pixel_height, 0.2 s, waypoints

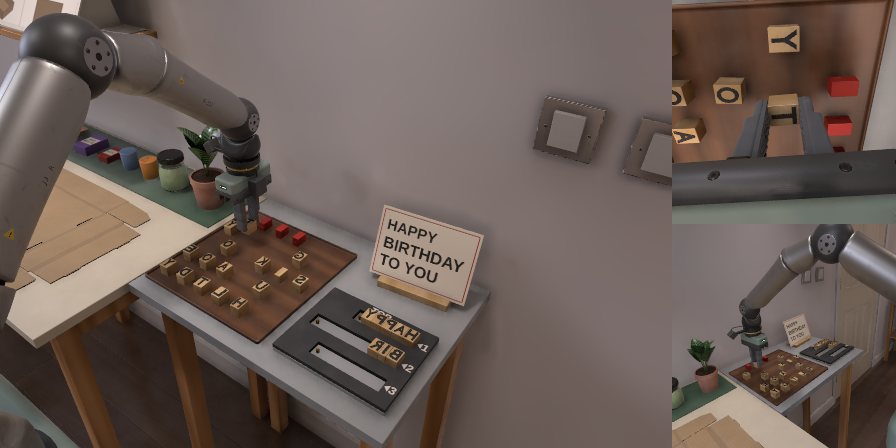R -171 589 886, 0 100 0, 55 0 84, 25. Base. Camera 645, 1 56 83, 100 -2 0

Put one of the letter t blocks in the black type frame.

R256224069501501499475 B500500500
